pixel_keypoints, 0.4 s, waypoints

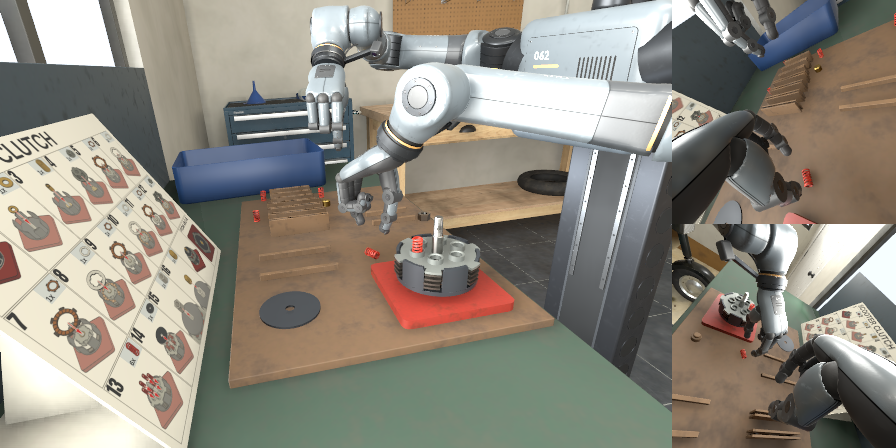R -1 -156 705, 5 92 38, -17 39 -91, 12, tips 17 27 124, 25 67 125, 6 44 75, -13 40 67. L 55 -5 613, 5 93 38, 80 19 -58, 21, tips 17 -21 124, 26 -72 125, 6 -44 74, -13 -40 67. Base. Camera 310, -6 -92 -38

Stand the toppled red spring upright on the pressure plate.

R495270500500371504497376496t500500500i500500500m500500500r500500500 L531388502541502507525496499t501490499i500509499m500500500r500500499 B500500500
